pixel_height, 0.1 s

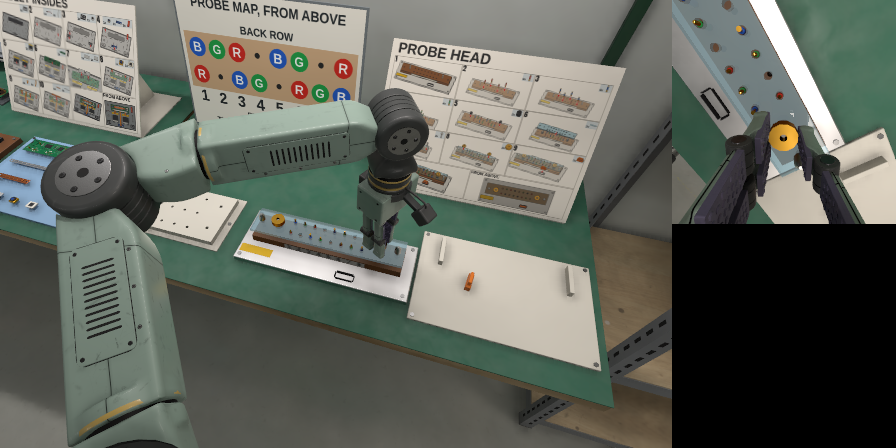R 76 545 411, 0 100 0, 72 0 69, 24. Base. Camera 621, -1 77 63, 100 1 0

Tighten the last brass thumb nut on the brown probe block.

R379238075500554500494 B500500500
